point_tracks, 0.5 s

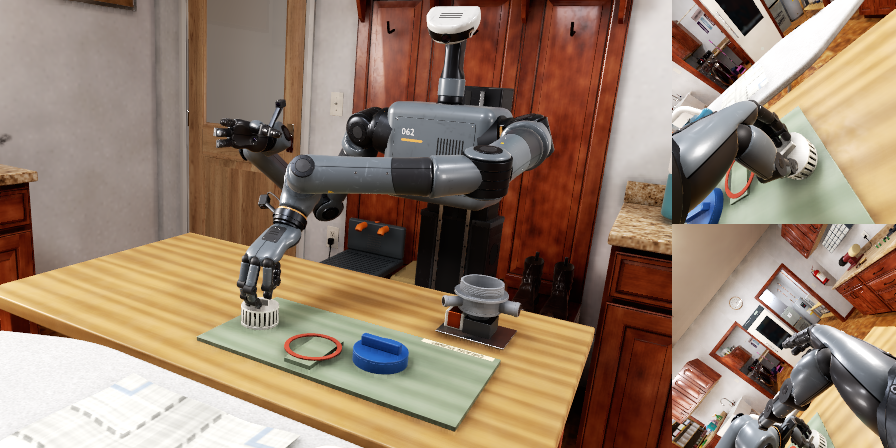R -187 -202 1250, 34 20 -92, -93 -5 -35, 96, tips 17 -13 122, 29 106 123, 6 107 125, -18 107 121. L -140 133 1067, -6 97 24, 48 -18 86, 29, tips 17 -24 124, 26 -69 124, 6 -69 125, -13 -40 67. Base. Camera 455, 6 -97 -24
0: (239.0, 127.6, 1.361)
1: (275.0, 133.0, 1.271)
2: (222.3, 127.2, 1.230)
3: (0.017, -0.013, 0.122)
4: (0.029, 0.106, 0.123)
5: (0.006, 0.107, 0.125)
6: (-0.018, 0.107, 0.121)
10: (261.7, 232.1, 1.038)
11: (267.1, 290.8, 1.088)
12: (251.5, 298.3, 1.046)
13: (0.017, -0.024, 0.124)
14: (0.026, -0.069, 0.124)
15: (0.006, -0.069, 0.125)
16: (-0.013, -0.040, 0.067)
base: (0.000, 0.000, 0.000)

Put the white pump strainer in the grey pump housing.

0: (238.9, 127.6, 1.361)
1: (274.9, 133.0, 1.271)
2: (222.2, 127.2, 1.230)
10: (261.4, 232.7, 1.038)
11: (264.5, 292.6, 1.081)
12: (253.7, 297.7, 1.052)
13: (0.017, -0.032, 0.124)
14: (0.025, -0.062, 0.124)
15: (0.006, -0.060, 0.125)
16: (-0.013, -0.041, 0.067)
